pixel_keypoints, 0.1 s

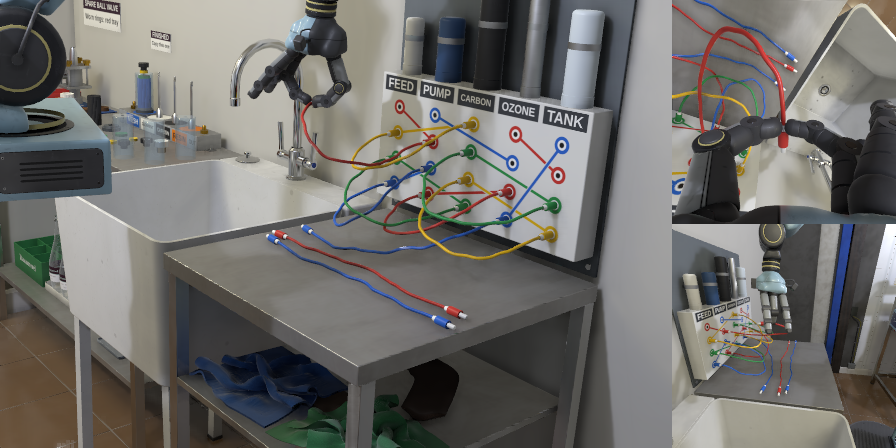R -49 -240 1750, -11 91 40, -90 -26 34, 2, tips 0 -14 159, 30 115 165, 0 11 160, -30 114 165. Base. Camera 1436, 5 -95 -30

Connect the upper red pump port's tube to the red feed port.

R497209510495299511490296512t500504498i500502499m500494497r500502499
